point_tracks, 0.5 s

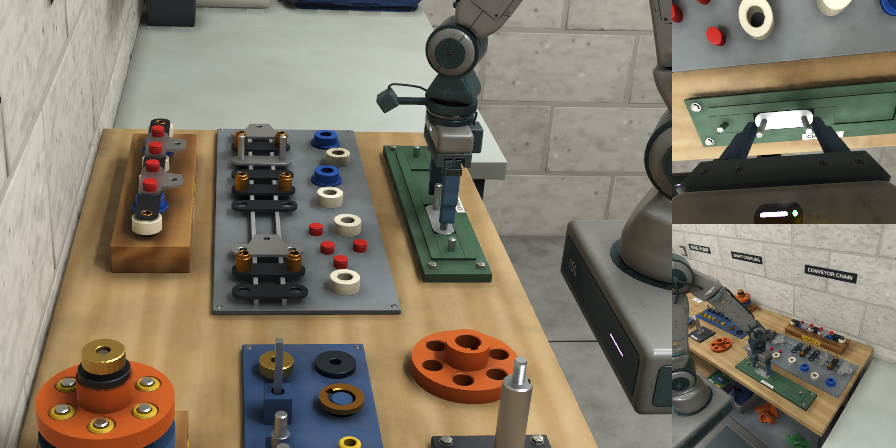R 148 -33 1565, -5 90 44, -8 -45 89, 81. Base. Camera 698, 5 -89 -44
0: (448.7, 118.7, 1.512)
1: (447.0, 215.0, 1.520)
2: (434.8, 184.1, 1.611)
base: (0.000, 0.000, 0.000)

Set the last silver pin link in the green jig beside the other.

0: (449.5, 108.6, 1.506)
1: (447.7, 205.4, 1.514)
2: (435.3, 174.8, 1.604)
